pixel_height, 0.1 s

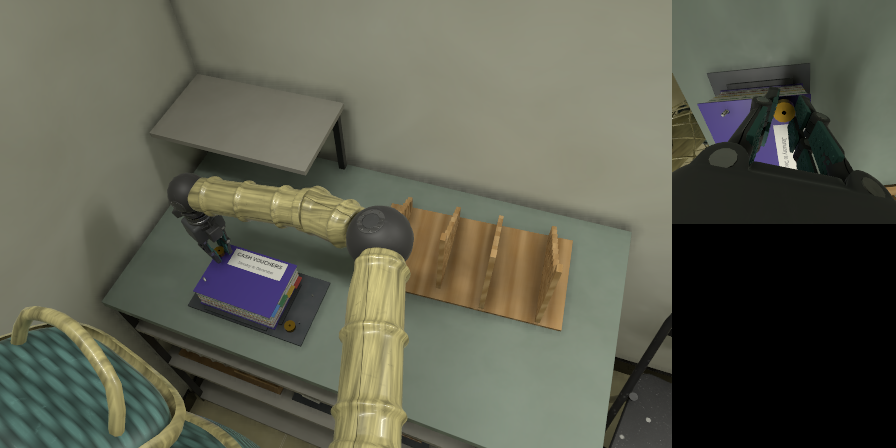R -420 1108 755, 0 100 2, 70 -1 71, 23. Base. Camera 1213, -9 80 59, 99 11 0

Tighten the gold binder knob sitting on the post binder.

R217248105500540500495
